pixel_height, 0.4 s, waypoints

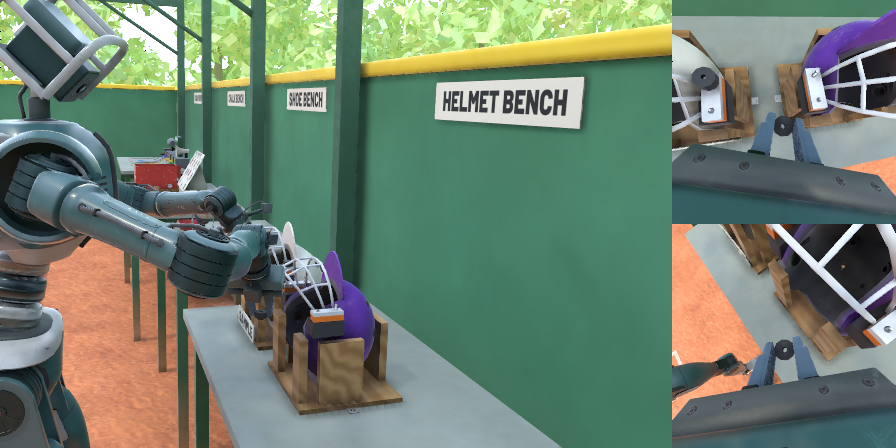R -144 428 1340, 5 82 57, 100 0 -9, 25. L -151 410 1590, 58 82 1, 1 1 -100, 25. Base. Camera 640, 1 18 98, 100 -3 0

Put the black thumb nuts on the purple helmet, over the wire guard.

R281256327500493501487 L283257267500558500488 B500500500
